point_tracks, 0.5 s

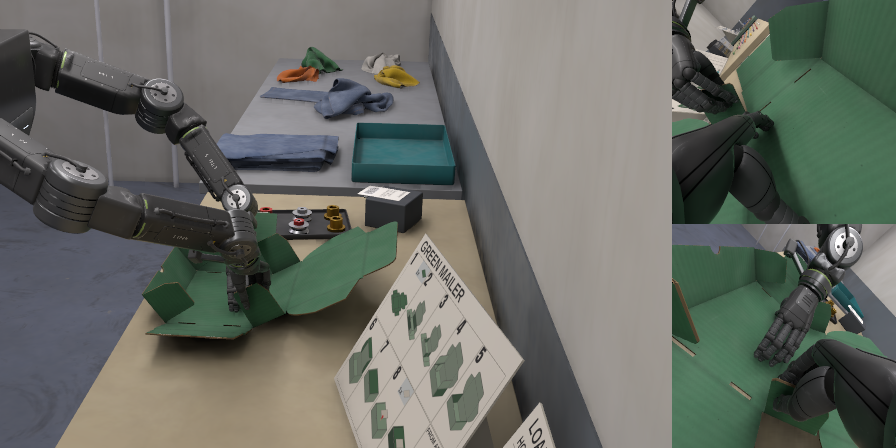R -174 149 1656, 1 93 36, 11 -35 93, 0, tips 7 32 104, 18 42 105, 3 43 104, -10 44 102, -23 43 92. L -208 156 1802, 0 94 34, -8 -33 94, 81, tips 13 32 88, 19 -110 89, 9 -111 90, -10 -111 87, -26 -104 71. Base. Camera 787, 2 -93 -36
0: (240.9, 242.6, 1.613)
1: (242.8, 303.2, 1.647)
2: (245.0, 298.6, 1.665)
3: (0.007, 0.032, 0.104)
4: (0.018, 0.042, 0.105)
5: (0.003, 0.043, 0.104)
6: (-0.010, 0.044, 0.102)
7: (-0.023, 0.043, 0.092)
10: (232.9, 244.0, 1.762)
11: (235.6, 288.2, 1.849)
12: (234.5, 308.3, 1.755)
13: (0.013, 0.032, 0.088)
14: (0.019, -0.110, 0.089)
15: (0.009, -0.111, 0.090)
16: (-0.010, -0.111, 0.087)
17: (-0.026, -0.104, 0.071)
base: (0.000, 0.000, 0.000)

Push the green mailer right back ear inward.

0: (228.0, 261.9, 1.627)
1: (228.9, 321.5, 1.661)
2: (231.3, 316.7, 1.680)
3: (0.018, 0.055, 0.094)
4: (0.017, 0.032, 0.100)
5: (0.004, 0.040, 0.102)
6: (-0.010, 0.041, 0.101)
7: (-0.025, 0.041, 0.092)
10: (232.6, 251.0, 1.767)
11: (234.9, 293.6, 1.857)
12: (233.3, 315.0, 1.763)
13: (0.010, 0.019, 0.098)
14: (0.018, -0.110, 0.089)
15: (0.007, -0.086, 0.100)
17: (-0.026, -0.105, 0.070)
